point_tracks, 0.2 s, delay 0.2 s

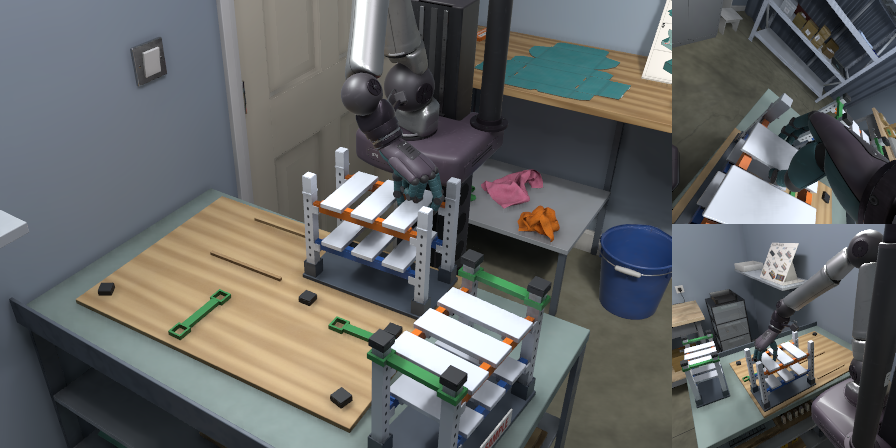R 153 -37 1425, 1 85 53, 84 28 -46, 43, tips 15 16 124, 24 74 126, 6 74 125, -10 43 56, -22 42 51. Base. Camera 969, -2 -83 -55
0: (417.9, 147.4, 1.361)
1: (400.3, 199.4, 1.440)
2: (429.7, 208.2, 1.411)
3: (0.015, 0.016, 0.124)
4: (0.024, 0.074, 0.126)
5: (0.006, 0.074, 0.125)
6: (-0.010, 0.043, 0.056)
7: (-0.022, 0.042, 0.051)
base: (0.000, 0.000, 0.000)

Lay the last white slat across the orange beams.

0: (418.0, 147.9, 1.362)
1: (399.4, 199.5, 1.441)
2: (430.9, 209.0, 1.410)
3: (0.015, 0.013, 0.124)
4: (0.024, 0.078, 0.126)
5: (0.007, 0.078, 0.126)
6: (-0.010, 0.042, 0.056)
7: (-0.021, 0.041, 0.052)
